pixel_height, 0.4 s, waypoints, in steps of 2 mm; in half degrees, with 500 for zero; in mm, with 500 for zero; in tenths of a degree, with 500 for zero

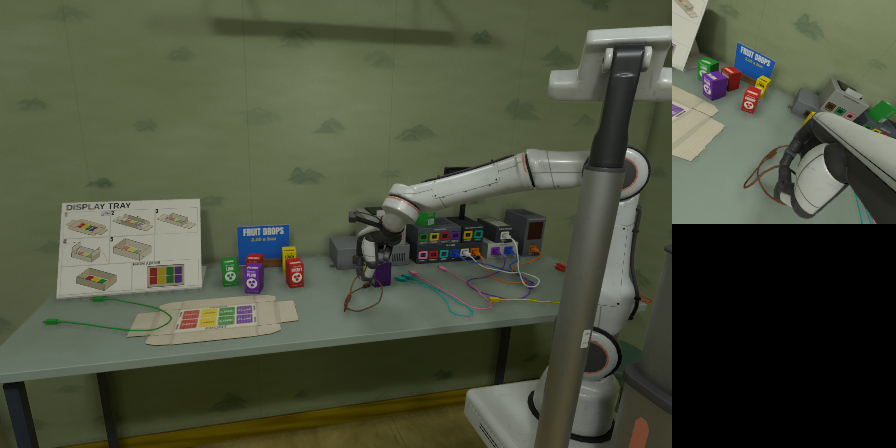R 78 464 1065, -18 98 -1, -14 -1 99, 0, tips 23 58 154, 27 73 156, 9 64 88, -14 61 79, -31 59 72. Base. Camera 1391, 0 27 96, 100 -1 0

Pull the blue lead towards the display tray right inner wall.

R364305433501500492500t503514493i503486491m500500500r499499500l500500500 B500500500
